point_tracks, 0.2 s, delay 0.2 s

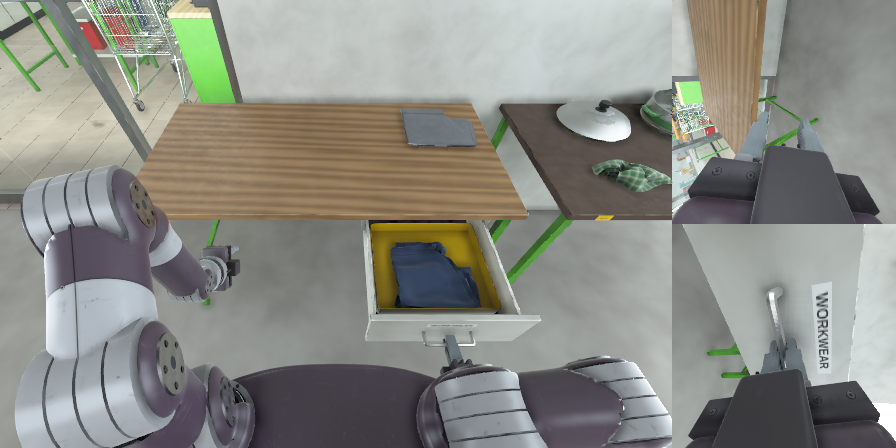R 331 342 878, 0 -66 75, 0 -75 -66, 11. L -267 91 776, -1 -8 100, 0 100 8, 43. Base. Head 0 52. Camera 974, 0 -62 -78
0: (461.6, 384.1, 0.788)
1: (447.2, 343.1, 0.889)
2: (449.9, 337.8, 0.868)
10: (212.5, 269.2, 0.657)
11: (231.4, 270.2, 0.779)
12: (230.7, 246.1, 0.774)
base: (0.000, 0.000, 0.000)
head: (-0.001, 0.902)

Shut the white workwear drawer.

0: (456.9, 364.3, 0.819)
1: (443.3, 326.5, 0.918)
2: (445.5, 321.7, 0.901)
10: (212.5, 269.0, 0.657)
11: (231.5, 270.0, 0.779)
12: (230.8, 246.0, 0.774)
